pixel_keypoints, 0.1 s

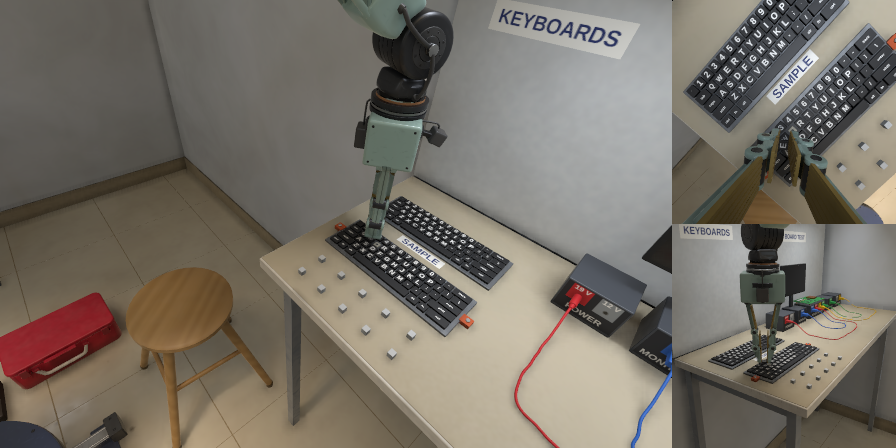R 79 1 696, -8 76 65, -20 62 -76, 15. Base. Camera 495, 8 -76 -65

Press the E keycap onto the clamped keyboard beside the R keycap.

R554431485546501482540512492 B500500500
